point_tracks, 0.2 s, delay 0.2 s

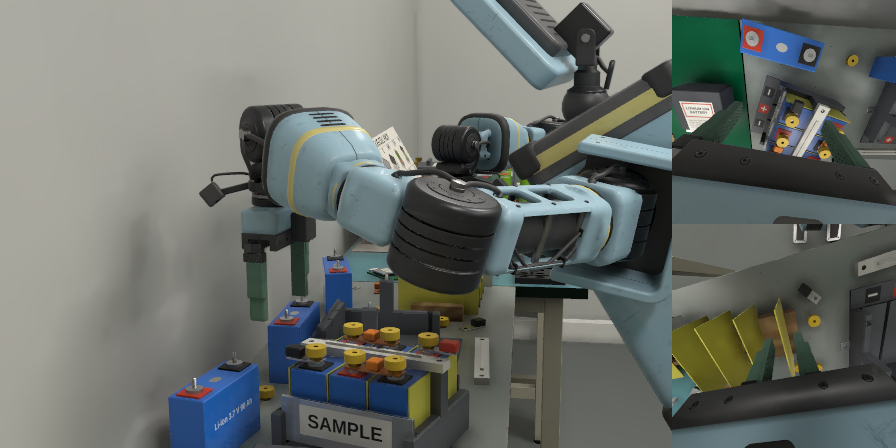R 227 57 1763, 2 98 18, -21 18 -96, 27. L -70 93 1175, 2 98 19, 37 -18 91, 110. Base. Camera 511, -2 -98 -18
0: (455.2, 190.3, 1.741)
1: (456.1, 250.5, 1.786)
2: (453.8, 255.8, 1.740)
10: (276.6, 203.2, 1.152)
11: (300.2, 284.7, 1.234)
12: (256.4, 310.9, 1.115)
base: (0.000, 0.000, 0.000)

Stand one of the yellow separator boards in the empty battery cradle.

0: (455.3, 204.4, 1.745)
1: (456.1, 264.2, 1.790)
2: (453.9, 269.8, 1.744)
10: (276.6, 203.1, 1.152)
11: (300.2, 284.7, 1.234)
12: (256.4, 310.8, 1.115)
